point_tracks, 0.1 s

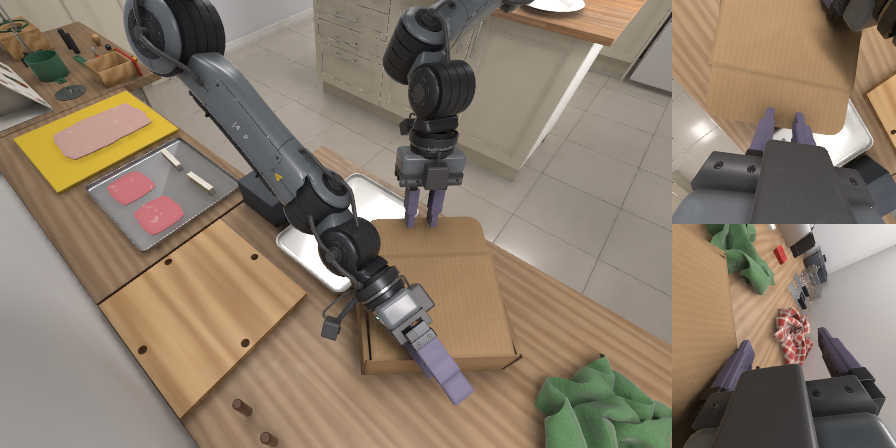R 139 198 421, 58 80 -14, 1 -18 -98, 92. L 146 -11 556, 2 82 56, -100 4 -2, 28. Base. Camera 1446, -1 -61 -79
0: (386.3, 297.7, 0.437)
1: (428.7, 363.6, 0.476)
2: (458.1, 388.8, 0.366)
10: (429.9, 150.7, 0.488)
11: (405.9, 217.4, 0.556)
12: (433.6, 216.4, 0.557)
base: (0.000, 0.000, 0.000)

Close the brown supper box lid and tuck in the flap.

0: (383.3, 292.6, 0.453)
1: (425.9, 361.8, 0.483)
2: (453.8, 376.9, 0.373)
10: (424.6, 169.6, 0.518)
11: (400.9, 226.1, 0.596)
12: (426.7, 225.2, 0.597)
